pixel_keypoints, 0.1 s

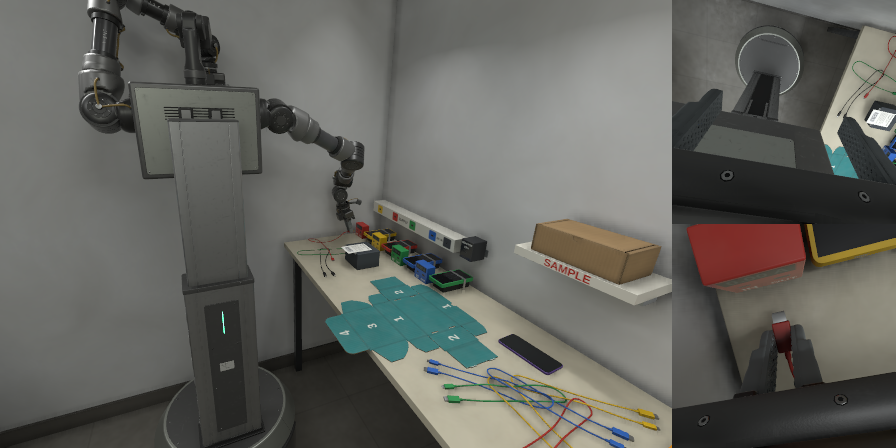R 74 29 1790, 27 86 43, 41 30 -86, 15. L -471 -439 1290, -3 95 32, 91 -11 40, 110. Base. Camera 653, 3 -95 -32

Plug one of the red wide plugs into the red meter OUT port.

R508477501513506497514508504 L372274500 B500500500
